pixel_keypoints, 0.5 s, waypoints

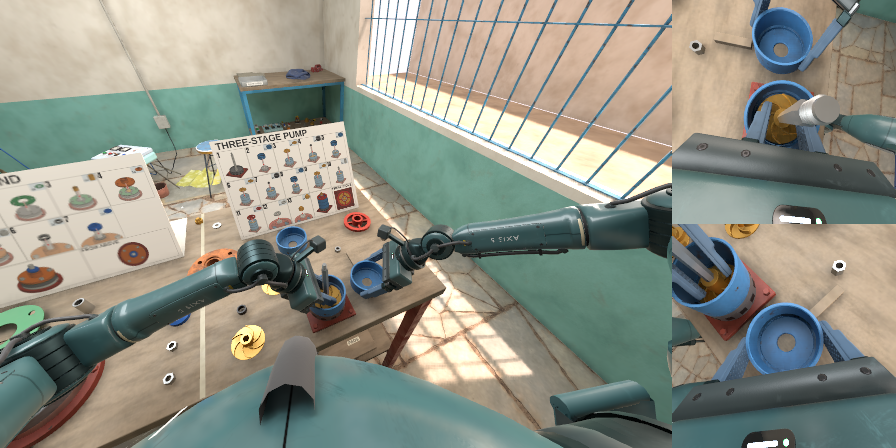R 83 140 589, -63 49 60, 16 -68 72, 91. L -20 161 525, 53 46 71, 35 64 -68, 34. Base. Camera 530, 0 -73 -68

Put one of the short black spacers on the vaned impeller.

R580531423538589436539538433 L423569411469610425463579430 B500500500
